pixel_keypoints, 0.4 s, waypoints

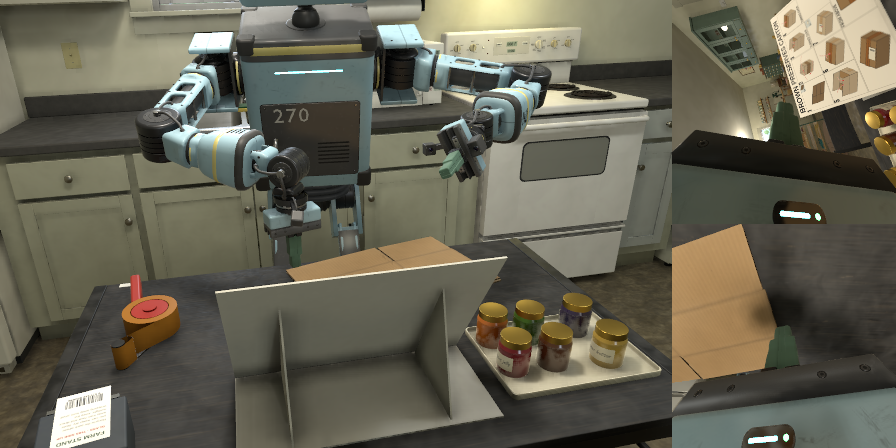R -88 79 1112, 3 92 40, -90 20 -39, 0. L 208 -99 967, -46 50 -73, 48 84 26, 0. Base. Camera 1362, -3 -92 -39

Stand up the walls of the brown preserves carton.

R456480502466556502454560500 L623377527598402528590387538 B500500500
